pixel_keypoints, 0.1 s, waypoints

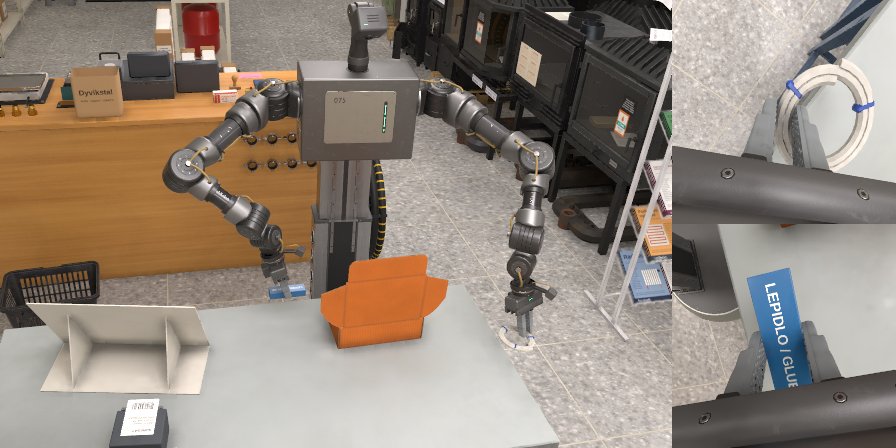R -152 201 2054, 25 79 56, 22 51 -83, 34. L 546 308 1939, 13 94 30, -80 28 -53, 16. Base. Camera 2162, 4 -85 -52

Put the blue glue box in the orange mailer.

R438553499448591497451604501 L685602499684662500690656498 B467499523
